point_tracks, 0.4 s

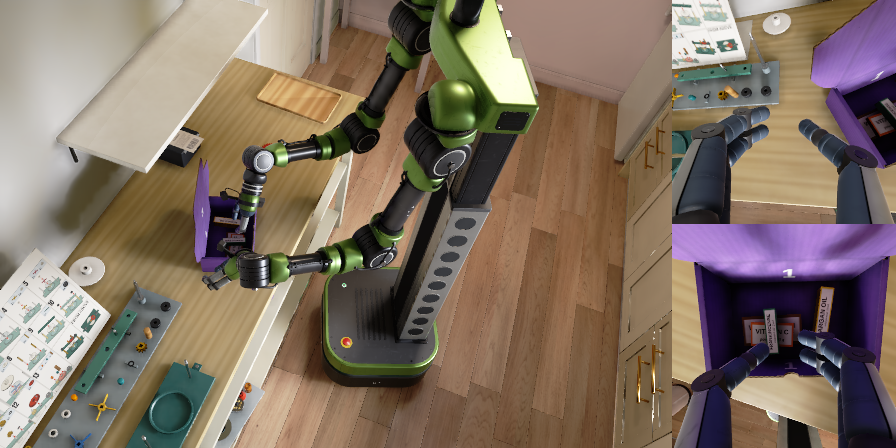R -302 -3 1787, -37 56 74, -10 -81 57, 32, tips 0 -25 145, 12 24 147, -12 25 147. L -339 142 1603, -74 30 61, 37 -57 73, 32, tips 0 25 145, 12 -24 146, -12 -24 147. Base. Camera 2434, 9 -59 -80
0: (247.9, 198.9, 1.698)
1: (237.7, 228.8, 1.772)
2: (237.7, 215.1, 1.802)
3: (0.000, -0.025, 0.145)
4: (0.012, 0.024, 0.147)
5: (-0.012, 0.025, 0.147)
10: (240.5, 262.9, 1.530)
11: (217.9, 268.1, 1.622)
12: (208.2, 280.1, 1.584)
13: (0.000, 0.025, 0.145)
14: (0.012, -0.024, 0.146)
15: (-0.012, -0.024, 0.147)
base: (0.000, 0.000, 0.000)

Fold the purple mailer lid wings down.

0: (257.0, 171.0, 1.765)
1: (238.7, 198.5, 1.828)
2: (239.5, 185.8, 1.858)
5: (-0.012, 0.024, 0.147)
10: (231.5, 259.5, 1.522)
11: (212.3, 261.8, 1.621)
12: (198.3, 269.3, 1.583)
